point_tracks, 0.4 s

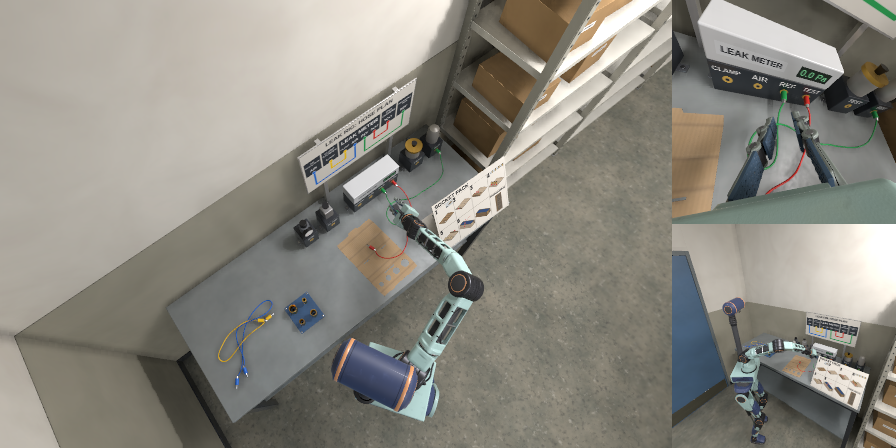R 277 -93 1890, -18 -42 89, 54 -80 -27, 29. Base. Camera 2737, -6 -38 -92
0: (402.4, 213.5, 1.784)
1: (390.9, 207.5, 1.897)
2: (396.8, 199.1, 1.884)
base: (0.000, 0.000, 0.000)

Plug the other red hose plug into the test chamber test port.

0: (394.1, 230.9, 1.764)
1: (381.1, 229.8, 1.878)
2: (386.9, 221.1, 1.877)
